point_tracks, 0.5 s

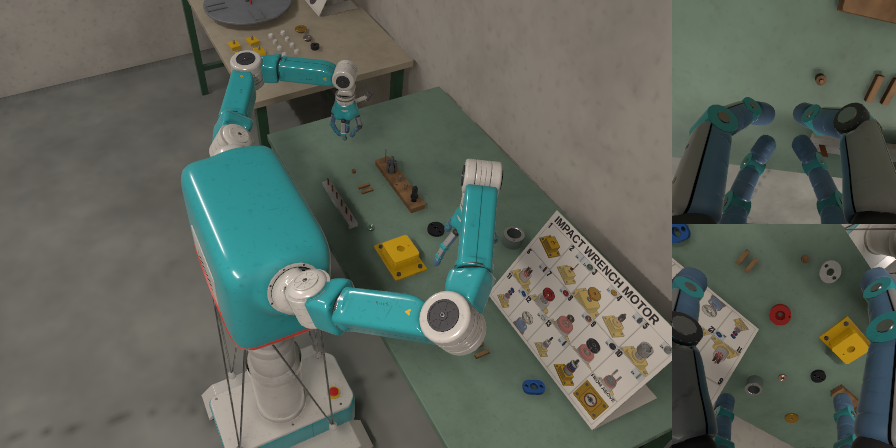R 282 56 1298, 2 68 73, -41 -66 62, 126, tips 0 -73 123, 72 0 123, 0 72 123, -72 0 123. L 31 -290 1909, 2 68 73, 98 12 -14, 23, tips 0 19 123, 18 0 123, 0 -18 123, -18 0 123. Base. Camera 1329, -2 -68 -73
0: (473.3, 210.7, 1.210)
1: (484.2, 273.2, 1.252)
2: (447.2, 226.6, 1.343)
3: (0.000, -0.073, 0.123)
4: (0.072, 0.000, 0.123)
5: (0.000, 0.072, 0.123)
6: (-0.072, 0.000, 0.123)
10: (344.4, 100.9, 1.822)
11: (351.6, 132.9, 1.906)
12: (338.2, 131.5, 1.913)
13: (0.000, 0.019, 0.123)
14: (0.018, 0.000, 0.123)
15: (0.000, -0.018, 0.123)
16: (-0.018, 0.000, 0.123)
base: (0.000, 0.000, 0.000)

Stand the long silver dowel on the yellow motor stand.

0: (473.1, 210.1, 1.210)
1: (483.9, 272.6, 1.252)
2: (446.9, 226.1, 1.344)
10: (343.8, 101.0, 1.821)
11: (351.0, 132.9, 1.906)
12: (337.5, 131.6, 1.912)
13: (0.000, 0.019, 0.124)
14: (0.019, 0.000, 0.123)
15: (0.000, -0.019, 0.124)
16: (-0.019, 0.000, 0.123)
base: (0.003, 0.006, -0.120)
